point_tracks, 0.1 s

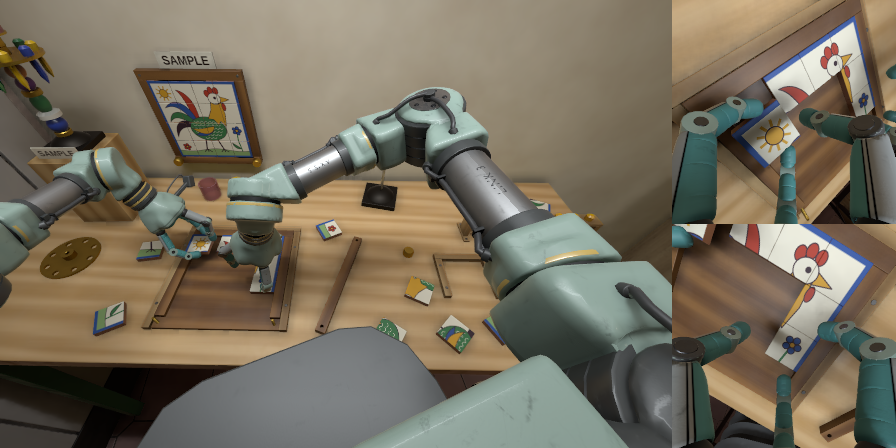R -174 92 597, -23 53 82, 97 17 17, 77, tips 0 -46 146, 40 23 147, -40 23 147. L -321 40 662, 49 59 64, 87 -33 -36, 49, tips 0 26 143, 33 -13 145, -33 -13 146. Base. Head -21 47. Camera 570, 0 -68 -73
0: (255.5, 238.6, 0.499)
1: (233.1, 261.9, 0.589)
2: (278.0, 268.0, 0.605)
3: (0.000, -0.046, 0.146)
4: (0.040, 0.023, 0.147)
5: (-0.040, 0.023, 0.147)
10: (158.7, 208.7, 0.585)
11: (213.2, 235.1, 0.650)
12: (193.5, 243.8, 0.675)
13: (0.000, 0.026, 0.143)
14: (0.033, -0.013, 0.145)
15: (-0.033, -0.013, 0.146)
base: (0.000, 0.000, 0.000)
head: (-0.368, 0.820)

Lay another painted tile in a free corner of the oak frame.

0: (290.3, 220.7, 0.495)
1: (261.7, 245.5, 0.585)
2: (305.5, 255.3, 0.599)
3: (0.000, -0.047, 0.146)
4: (0.040, 0.024, 0.147)
10: (159.2, 209.0, 0.586)
11: (211.1, 237.0, 0.653)
12: (195.7, 243.4, 0.672)
13: (0.000, 0.027, 0.143)
14: (0.018, -0.010, 0.142)
15: (-0.018, -0.010, 0.142)
